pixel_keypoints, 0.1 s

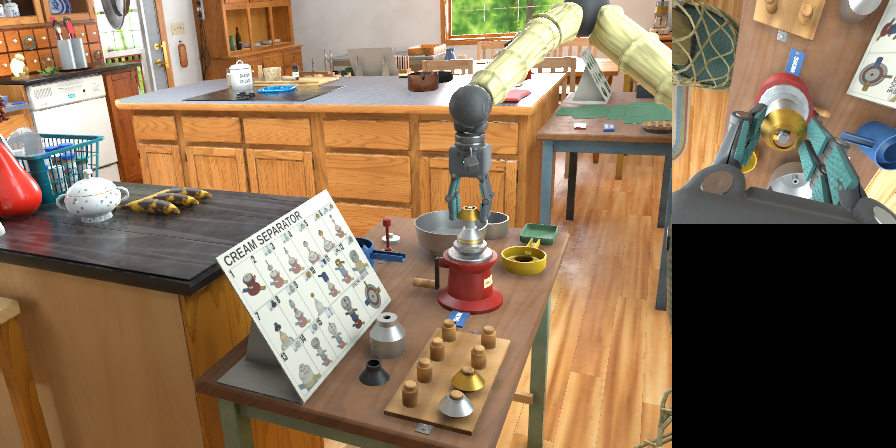R 294 -29 1358, 7 94 34, -90 -9 44, 54. Base. Camera 668, -7 -94 -34

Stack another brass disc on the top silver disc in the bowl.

R632419507648499508617495505 B500500500
